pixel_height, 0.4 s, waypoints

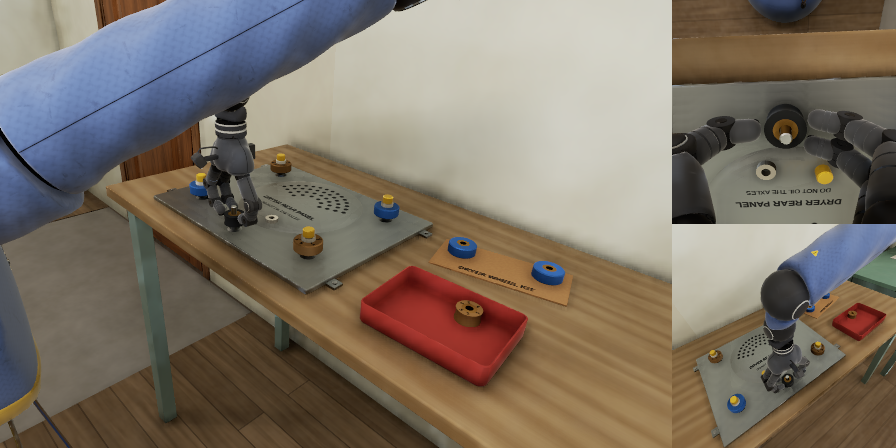R -188 438 888, 0 100 1, -66 -1 75, 45, tips 0 -35 159, 15 33 160, -15 33 160. Base. Camera 466, 3 45 89, 100 -6 0

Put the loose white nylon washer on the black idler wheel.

R242201061500500500486t500508500i500492500m500493500 B500500500
